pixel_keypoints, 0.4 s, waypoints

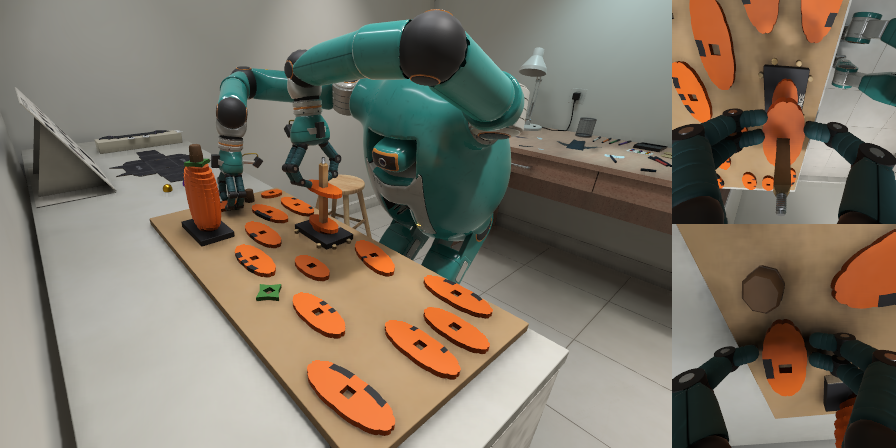R -282 -49 967, -14 92 36, 53 38 -76, 50, tips 0 -34 132, 12 33 132, -12 33 132. L -43 -85 805, 9 95 31, 76 -27 59, 37, tips 0 29 130, 12 -24 131, -12 -27 131. Base. Camera 1206, 1 -90 -44

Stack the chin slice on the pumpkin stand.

R394403500388463503397478497i500500500m500501501 L473398536487474526472481538t500491497i500505498m500507498 B500500500
